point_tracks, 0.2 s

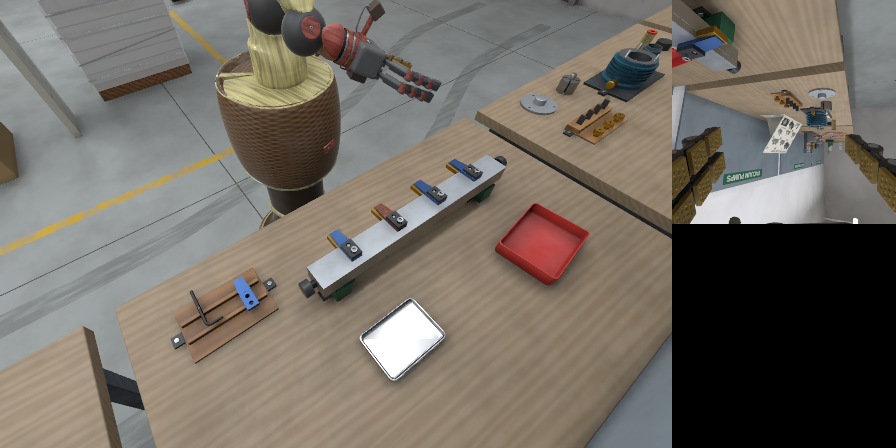R 187 -325 702, 88 10 46, -25 -72 65, 119. Base. Camera 1501, -3 -60 -80
0: (374.1, 59.5, 0.648)
1: (432.7, 91.5, 0.657)
2: (406.1, 65.5, 0.748)
base: (0.000, 0.000, 0.000)

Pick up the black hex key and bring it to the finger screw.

0: (350.9, 77.6, 0.630)
1: (405.9, 108.1, 0.656)
2: (389.9, 84.7, 0.717)
